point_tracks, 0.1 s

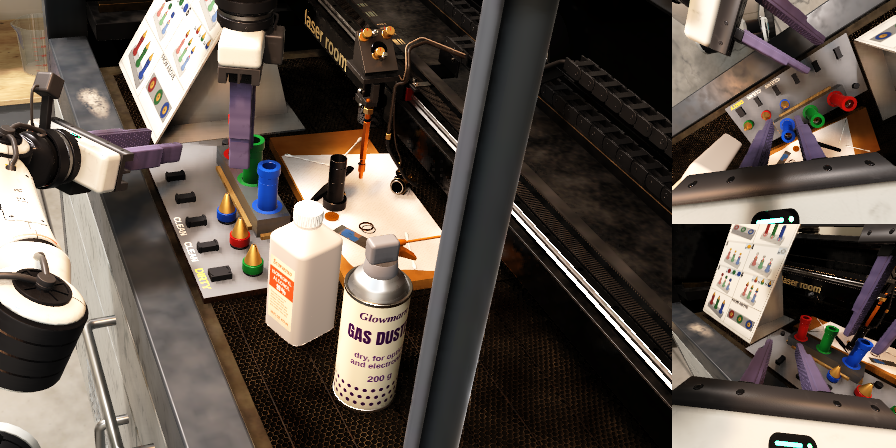R -233 -102 1256, 50 -14 85, 82 38 -42, 42. L -116 -93 1184, -8 82 57, 2 -57 82, 39. Base. Camera 726, 8 -82 -57
0: (89.4, 151.9, 1.154)
1: (138.2, 136.1, 1.269)
2: (174.0, 152.7, 1.243)
10: (243.2, 57.4, 1.116)
11: (242.8, 135.4, 1.209)
12: (238.2, 159.4, 1.160)
base: (0.000, 0.000, 0.000)

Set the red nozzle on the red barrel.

0: (89.6, 151.9, 1.153)
1: (138.2, 136.0, 1.269)
2: (174.1, 152.5, 1.242)
10: (243.5, 67.9, 1.107)
11: (234.2, 145.8, 1.197)
12: (247.7, 170.1, 1.153)
